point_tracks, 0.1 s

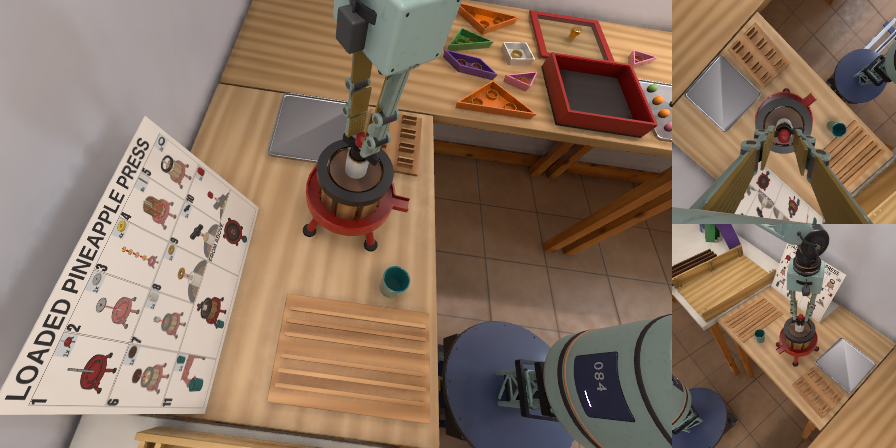R 46 -151 535, -8 44 89, 49 80 -35, 38. Base. Camera 680, 8 -44 -89
0: (376.8, 68.6, 0.428)
1: (353.7, 119.8, 0.545)
2: (372.1, 144.2, 0.525)
base: (0.000, 0.000, 0.000)

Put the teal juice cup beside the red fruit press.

0: (377.4, 65.6, 0.424)
1: (354.1, 117.8, 0.541)
2: (372.6, 142.3, 0.521)
